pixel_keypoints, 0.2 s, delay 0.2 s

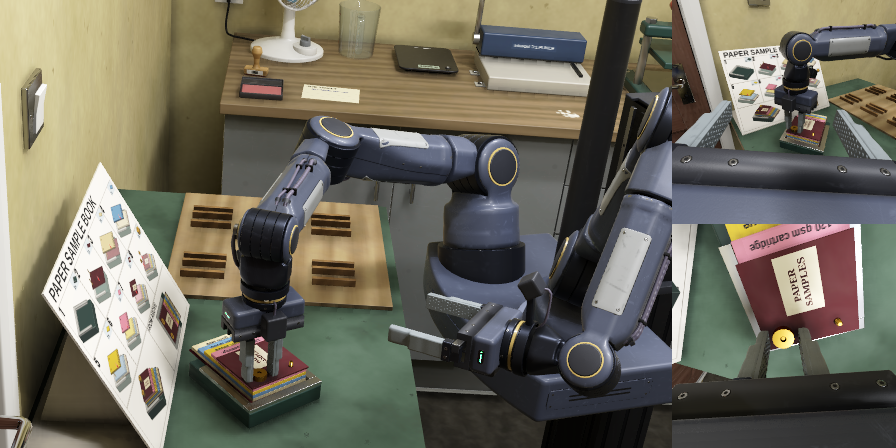R -112 214 1548, -8 89 45, 87 -16 47, 30. L 105 120 1343, -88 -22 42, 46 -27 84, 110. Base. Camera 966, 9 -89 -44

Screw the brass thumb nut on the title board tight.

R428611501419728494427701507 L669675500 B500500500
